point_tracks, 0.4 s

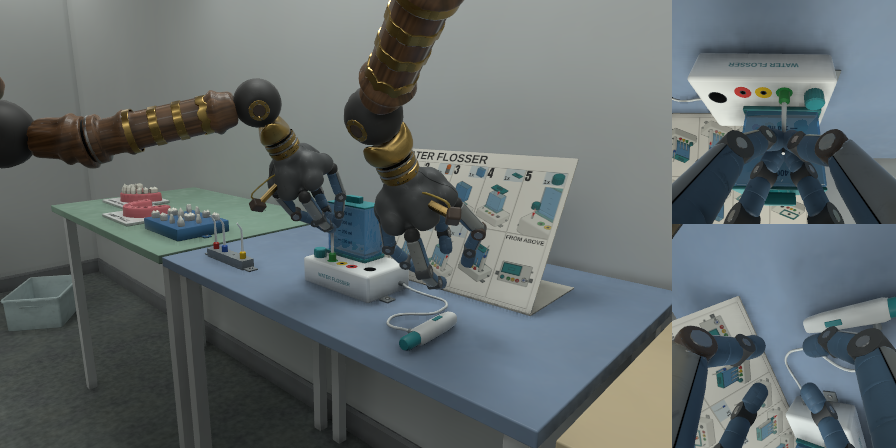R 175 62 831, 44 75 49, -85 18 49, 60, tips 0 -40 179, 40 0 179, 0 40 179, -40 0 178. L -14 -4 1013, 43 72 55, -90 38 20, 0, tips 0 10 179, 10 0 180, 0 -10 180, -9 0 180. Base. Camera 365, -1 -97 -23
0: (414.8, 204.8, 0.771)
1: (464.6, 257.2, 0.811)
2: (418.2, 263.9, 0.850)
3: (0.000, -0.040, 0.179)
4: (0.040, 0.000, 0.179)
5: (0.000, 0.040, 0.179)
6: (-0.040, 0.000, 0.178)
10: (300.5, 175.3, 0.947)
11: (323.6, 222.9, 1.015)
12: (332.5, 219.1, 1.011)
13: (0.000, 0.010, 0.179)
14: (0.010, 0.000, 0.180)
15: (0.000, -0.010, 0.180)
16: (-0.009, 0.000, 0.180)
base: (0.000, 0.000, 0.000)

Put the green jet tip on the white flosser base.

0: (414.7, 204.7, 0.771)
1: (464.4, 257.1, 0.811)
2: (418.1, 263.8, 0.850)
3: (0.000, -0.040, 0.178)
5: (0.000, 0.039, 0.179)
10: (300.5, 175.3, 0.947)
11: (322.0, 223.5, 1.016)
12: (334.0, 218.4, 1.011)
13: (0.000, 0.014, 0.179)
14: (0.014, 0.000, 0.179)
15: (0.000, -0.014, 0.179)
16: (-0.014, 0.000, 0.179)
